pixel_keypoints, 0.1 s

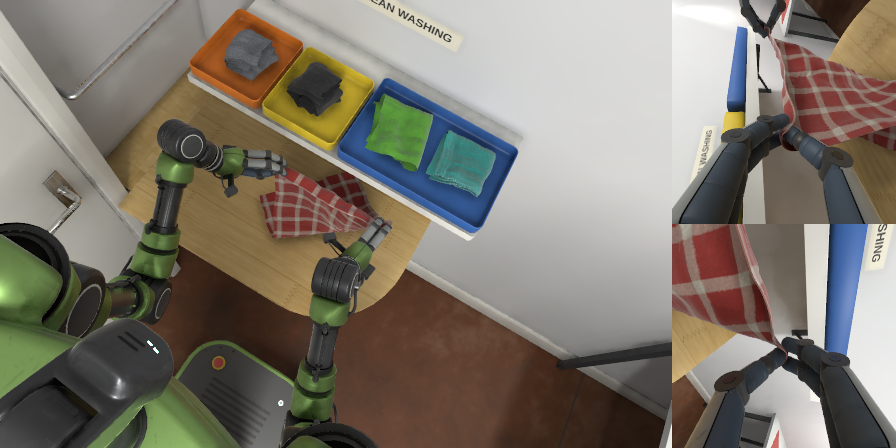R 104 9 1076, 56 -59 58, 27 -53 -80, 0, tips 0 -5 146, 12 6 148, -12 4 146. L -130 -128 1099, 93 7 37, -37 35 86, 0, tips 0 5 146, 12 -3 148, -12 -5 148. Base. Camera 1284, 11 -36 -93

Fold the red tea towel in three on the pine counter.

R512555497540507496543500496t500518491i500482491m500488494 L388408499439418498441413498t500482490i500515492m500515493 B472540501
